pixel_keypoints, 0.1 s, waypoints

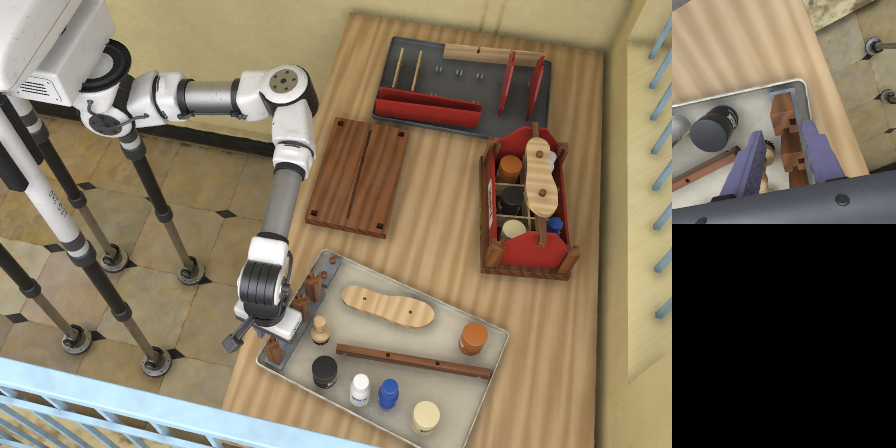R -118 211 1219, 0 52 85, -90 -38 23, 37. Base. Camera 1279, 0 -52 -85

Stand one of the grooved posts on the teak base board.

R431637519450683518424664518 B500500500
